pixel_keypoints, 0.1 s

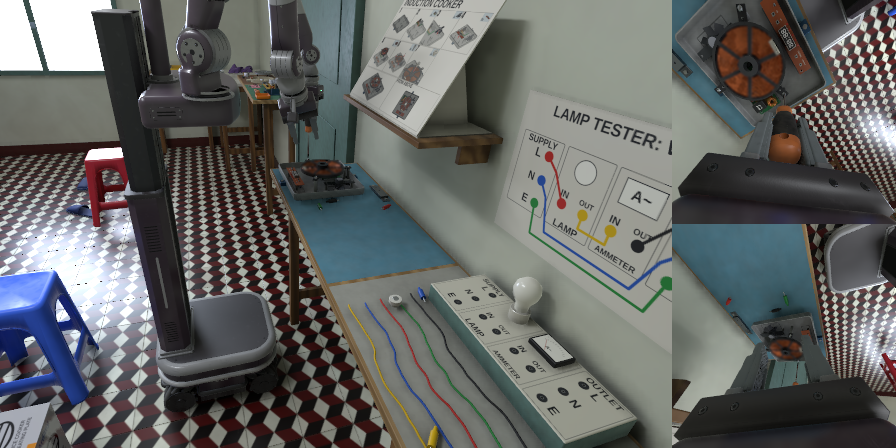R -86 -250 1127, 14 60 79, -97 24 0, 48. L -101 -397 1495, -5 87 49, -90 -25 36, 33. Base. Camera 603, 5 -87 -49

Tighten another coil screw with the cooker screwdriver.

R459314500480363500457371500 L473292500467341493477342507 B500500500
